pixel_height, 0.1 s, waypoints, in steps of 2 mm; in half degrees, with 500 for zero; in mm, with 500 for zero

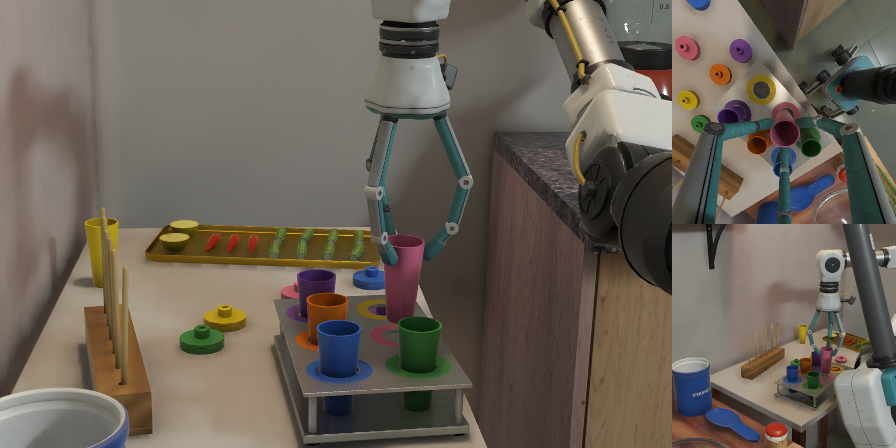R 74 349 1114, 0 100 1, 45 1 -89, 36, tips 0 -23 199, 21 13 199, -21 13 199. Camera 1301, 0 28 96, 100 -1 0

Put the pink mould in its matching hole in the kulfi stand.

R403253474498501500485t500516495i480487492m521487493
